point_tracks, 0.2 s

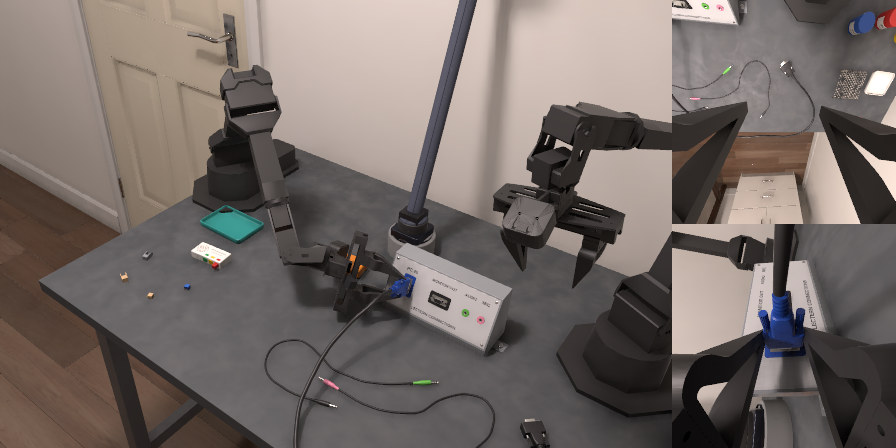R 113 113 1191, 96 27 2, -27 93 24, 33. L 275 62 838, 6 85 52, 79 28 -55, 66. Camera 844, 0 -82 -57
0: (333.5, 266.9, 1.188)
1: (400.5, 271.3, 1.184)
2: (392.2, 297.4, 1.197)
10: (558.6, 189.3, 0.776)
11: (580.5, 281.7, 0.815)
12: (516.1, 260.5, 0.862)

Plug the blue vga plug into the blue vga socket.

0: (333.8, 268.1, 1.190)
1: (400.0, 273.7, 1.187)
2: (393.7, 294.9, 1.198)
10: (558.5, 189.2, 0.776)
11: (580.5, 281.6, 0.815)
12: (516.1, 260.4, 0.862)
